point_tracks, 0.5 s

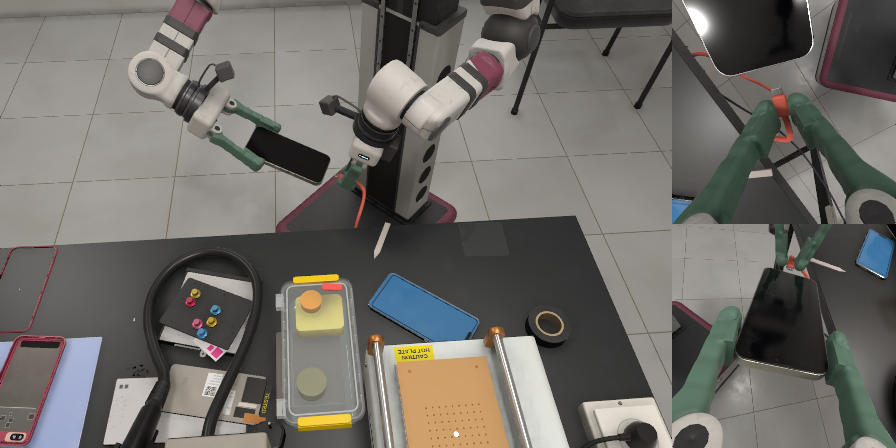R -125 -136 940, 83 49 27, -26 77 -59, 71. L 23 -82 946, -30 52 80, 26 -76 59, 9. Camera 755, 0 -61 -79
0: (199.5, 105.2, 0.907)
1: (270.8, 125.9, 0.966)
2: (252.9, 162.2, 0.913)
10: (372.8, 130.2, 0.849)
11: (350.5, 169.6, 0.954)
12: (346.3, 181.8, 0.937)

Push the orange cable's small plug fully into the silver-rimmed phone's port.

0: (199.3, 105.0, 0.907)
1: (269.8, 127.5, 0.963)
2: (253.8, 159.9, 0.915)
10: (364.8, 128.8, 0.847)
11: (343.8, 170.0, 0.951)
12: (340.8, 178.4, 0.939)
